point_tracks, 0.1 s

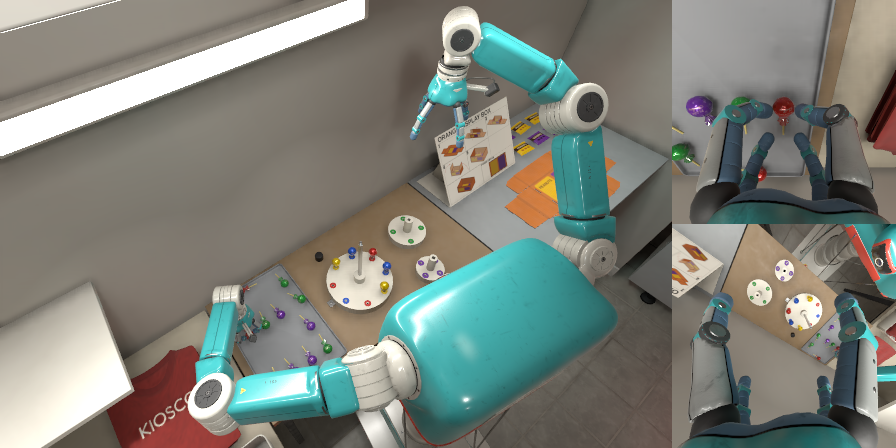R 243 -230 865, 3 62 78, -89 37 -26, 126, tips 0 -73 123, 72 0 123, 0 72 123, -72 0 123. L -279 328 1154, 3 61 79, -14 79 -60, 37, tips 0 25 123, 26 0 123, 0 -25 123, -26 0 123. Base. Camera 1163, -3 -62 -79
0: (449.7, 76.8, 0.771)
1: (464.0, 115.2, 0.884)
2: (412.8, 134.3, 0.847)
3: (0.000, -0.073, 0.123)
4: (0.072, 0.000, 0.123)
5: (0.000, 0.072, 0.123)
6: (-0.072, 0.000, 0.123)
10: (236.1, 312.1, 1.060)
11: (242.7, 337.2, 1.137)
12: (248.0, 319.6, 1.172)
13: (0.000, 0.025, 0.123)
14: (0.026, 0.000, 0.123)
15: (0.000, -0.025, 0.123)
16: (-0.026, 0.000, 0.123)
base: (0.000, 0.000, 0.000)

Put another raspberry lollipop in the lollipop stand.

0: (449.6, 76.7, 0.772)
1: (463.9, 115.1, 0.884)
2: (412.8, 134.3, 0.847)
10: (238.5, 316.1, 1.081)
11: (244.8, 340.6, 1.158)
12: (249.9, 323.1, 1.193)
14: (0.025, 0.000, 0.123)
15: (0.000, -0.026, 0.123)
16: (-0.025, 0.000, 0.123)
